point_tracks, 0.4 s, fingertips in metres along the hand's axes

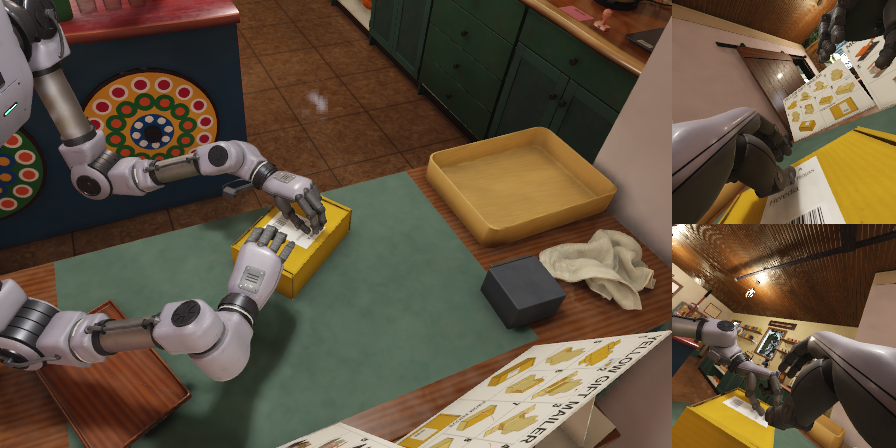R -135 52 935, 13 -19 97, 28 -94 -22, 50, tips 15 14 125, 23 79 125, 5 79 126, -14 79 121, -35 80 110. L -55 9 1090, 47 84 27, -69 17 70, 15, tips 15 -35 123, 22 -65 125, 5 -65 125, -11 -40 66, -27 -38 59. Base. Camera 888, 5 -69 -72
0: (241.4, 269.1, 0.818)
1: (256.8, 268.6, 0.942)
2: (266.3, 233.3, 0.927)
3 thumb: (0.015, 0.014, 0.125)
4 index: (0.023, 0.079, 0.125)
5 middle: (0.005, 0.079, 0.126)
6 ring: (-0.014, 0.079, 0.121)
7 little: (-0.035, 0.080, 0.110)
10: (281.2, 179.0, 1.058)
11: (303.9, 228.6, 1.103)
12: (314.8, 225.9, 1.078)
13 thumb: (0.015, -0.035, 0.123)
14 index: (0.022, -0.065, 0.125)
15 middle: (0.005, -0.065, 0.125)
16 ring: (-0.011, -0.040, 0.066)
17 little: (-0.027, -0.038, 0.059)
base: (0.000, 0.000, 0.000)

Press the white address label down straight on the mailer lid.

0: (241.6, 269.4, 0.818)
1: (256.7, 268.5, 0.942)
2: (266.4, 233.3, 0.927)
5 middle: (0.005, 0.080, 0.126)
10: (280.8, 176.6, 1.054)
11: (301.7, 226.9, 1.103)
12: (316.4, 223.3, 1.070)
13 thumb: (0.014, -0.023, 0.126)
14 index: (0.023, -0.066, 0.126)
